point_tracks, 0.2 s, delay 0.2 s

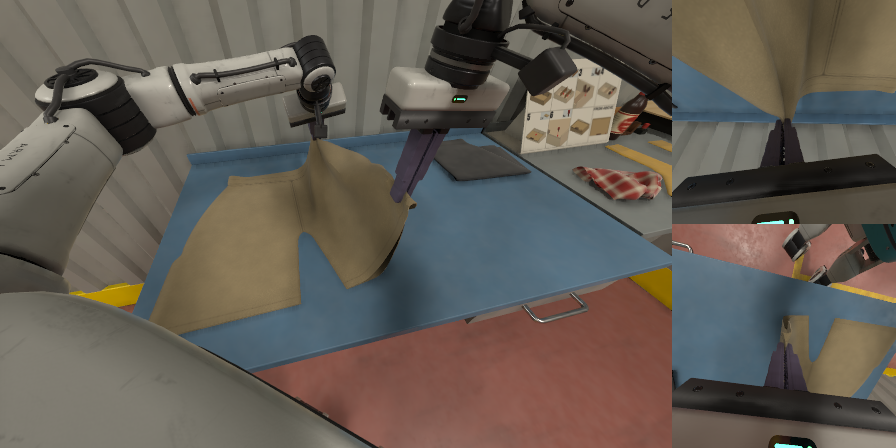R 106 -52 367, -12 65 75, -96 13 -27, 3. L -55 -252 633, -7 5 100, -95 30 -8, 3. Base. Head 24 46. Camera 1250, 0 -70 -72
0: (433.2, 117.3, 0.277)
1: (406.2, 190.6, 0.370)
2: (394.0, 191.9, 0.364)
10: (314.3, 109.8, 0.513)
11: (311.3, 134.3, 0.632)
12: (319.2, 132.1, 0.634)
base: (0.000, 0.000, 0.000)
head: (0.420, 0.798)

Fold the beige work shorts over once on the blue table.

0: (409.5, 79.1, 0.232)
1: (379.7, 171.5, 0.327)
2: (366.7, 171.8, 0.320)
10: (291.3, 97.6, 0.482)
11: (295.3, 124.9, 0.602)
12: (302.7, 122.3, 0.603)
